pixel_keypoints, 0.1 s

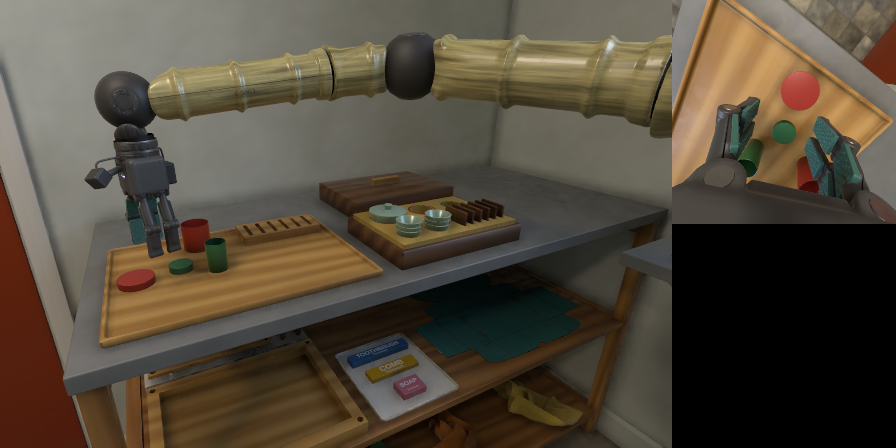R -316 27 683, 2 94 35, -68 -24 69, 71. Camera 349, -1 -93 -36

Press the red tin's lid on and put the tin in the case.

R286442492309554493293530494
